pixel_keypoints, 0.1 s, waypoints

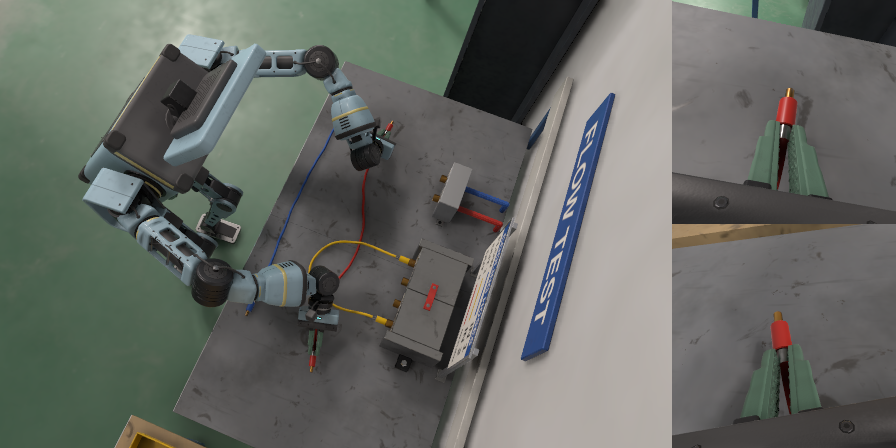R -62 358 1676, -13 97 20, -99 -14 0, 10. L 163 -298 1952, 36 -47 81, 89 44 -13, 10. Base. Camera 1737, 5 -38 -93

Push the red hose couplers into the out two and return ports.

R483622497483682498476681497 L536383496552367496547363495 B500501500
